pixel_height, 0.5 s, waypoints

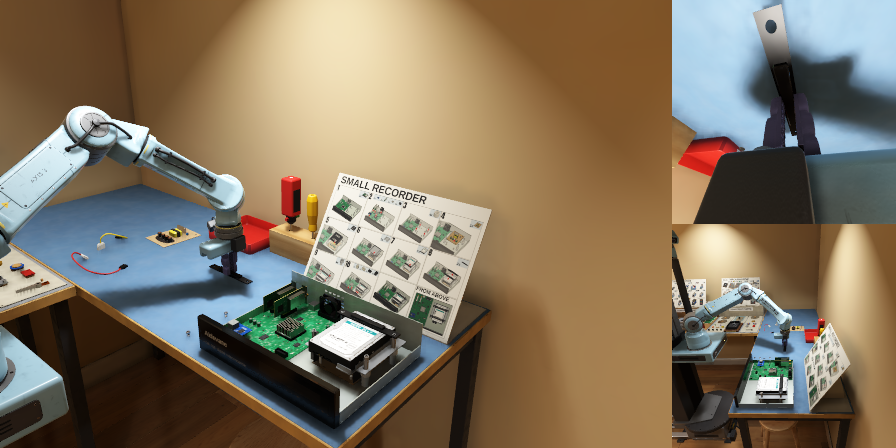R -252 603 1219, 1 100 0, -64 1 -77, 11. Base. Camera 656, 1 37 93, 100 -2 0

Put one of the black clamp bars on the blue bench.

R231278021500500500489
